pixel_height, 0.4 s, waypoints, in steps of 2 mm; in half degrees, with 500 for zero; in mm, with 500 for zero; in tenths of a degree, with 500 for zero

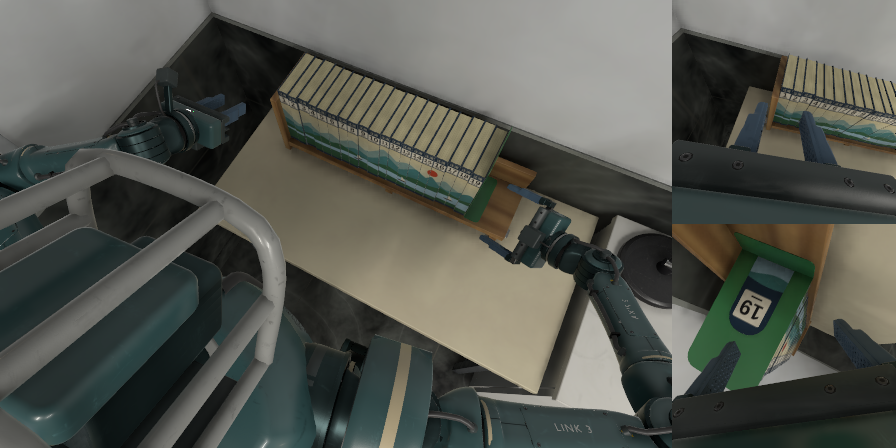R 294 780 330, -54 44 72, -39 62 -68, 110. L -244 598 496, 39 51 77, 89 1 -46, 39. Base. Camera 1695, -6 92 38, 100 7 0

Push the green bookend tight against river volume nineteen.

R499216460500499501500 L228104549 B500500500
